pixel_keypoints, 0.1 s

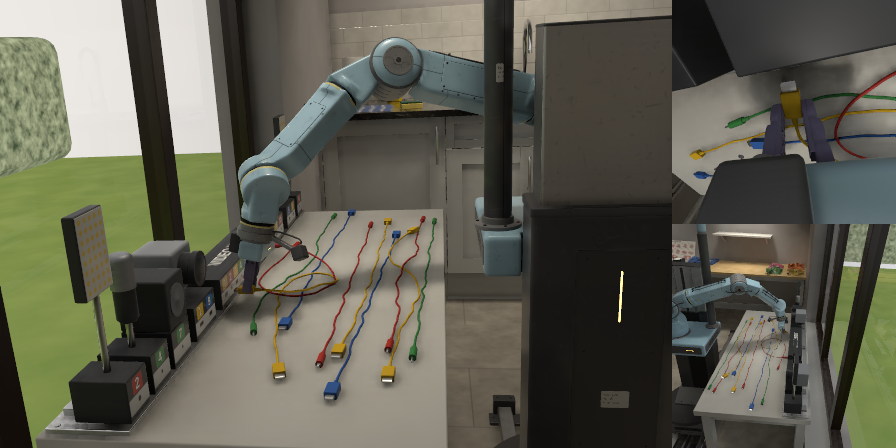R -162 113 1227, -17 97 19, 16 -16 97, 18. Base. Camera 469, -6 -96 -26

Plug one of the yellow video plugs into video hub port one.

R421502501409597508412594494 B500500500
